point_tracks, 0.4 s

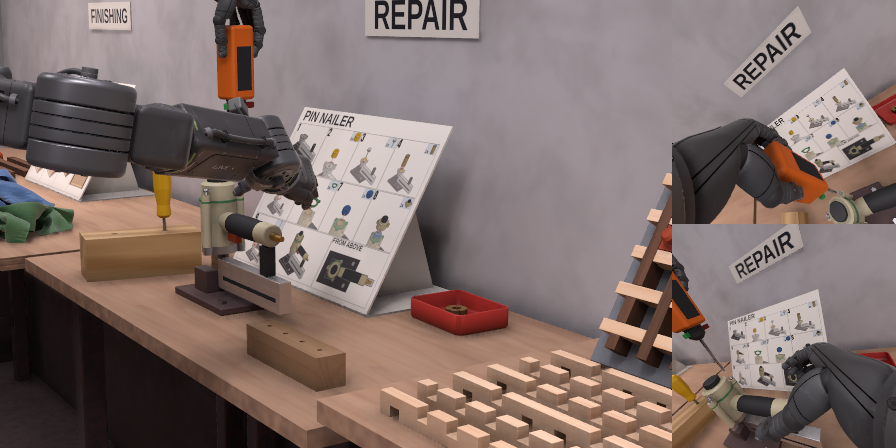R -92 -49 1472, -49 32 81, 83 -11 54, 71, tips 13 -3 105, 17 81 106, 4 81 105, -11 82 102, -23 82 89. L -142 -256 1598, 0 98 20, -73 14 -67, 36, tips 10 -12 105, 20 -60 106, 4 -61 105, -10 -61 101, -24 -55 92. Base. Camera 422, 0 -98 -19
0: (308.6, 153.4, 1.375)
1: (237.2, 189.6, 1.447)
2: (295.9, 183.5, 1.497)
3: (0.013, -0.003, 0.105)
4: (0.017, 0.081, 0.106)
5: (0.004, 0.081, 0.105)
6: (-0.011, 0.082, 0.102)
7: (-0.023, 0.082, 0.089)
10: (236.8, -35.7, 1.574)
11: (223.2, 49.0, 1.579)
12: (253.2, 47.9, 1.616)
13: (0.010, -0.012, 0.105)
14: (0.020, -0.060, 0.106)
15: (0.004, -0.061, 0.105)
16: (-0.010, -0.061, 0.101)
17: (-0.024, -0.055, 0.092)
base: (0.000, 0.000, 0.000)

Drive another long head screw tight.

0: (308.5, 153.4, 1.375)
1: (237.2, 189.6, 1.447)
2: (295.8, 183.5, 1.497)
4: (0.018, 0.081, 0.106)
5: (0.004, 0.082, 0.105)
7: (-0.023, 0.081, 0.089)
10: (220.7, -43.1, 1.582)
11: (209.9, 41.0, 1.597)
12: (235.9, 40.4, 1.614)
13: (0.018, -0.059, 0.083)
14: (0.017, -0.038, 0.098)
15: (0.004, -0.044, 0.099)
16: (-0.010, -0.053, 0.099)
